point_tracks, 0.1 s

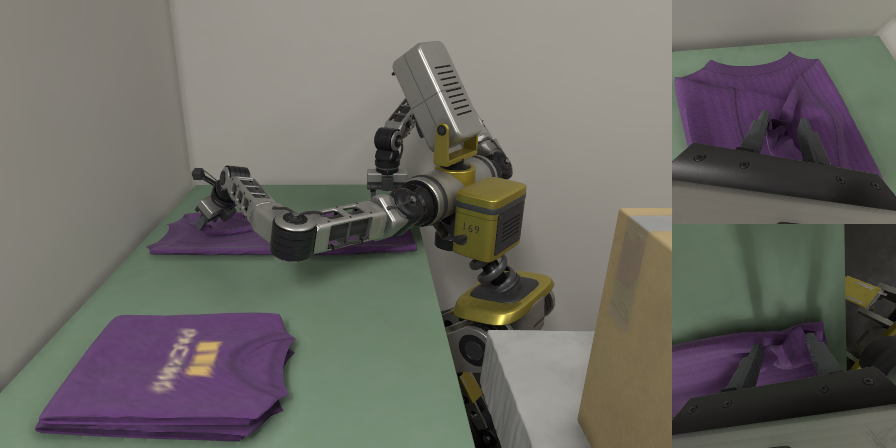R 144 -36 1501, 1 92 38, 100 1 -6, 60. L -344 -7 1404, -50 48 72, 58 -44 69, 40. Base. Camera 1371, -2 -92 -38
0: (386.2, 170.0, 1.455)
1: (371.2, 210.4, 1.503)
2: (399.4, 210.6, 1.498)
10: (221.8, 197.2, 1.317)
11: (214.6, 215.5, 1.425)
12: (197.7, 225.3, 1.383)
base: (0.000, 0.000, 0.000)

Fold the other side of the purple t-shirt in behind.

0: (386.2, 171.1, 1.457)
1: (371.2, 211.6, 1.502)
2: (399.4, 211.9, 1.498)
10: (221.0, 193.8, 1.315)
11: (214.7, 213.6, 1.422)
12: (197.5, 223.0, 1.380)
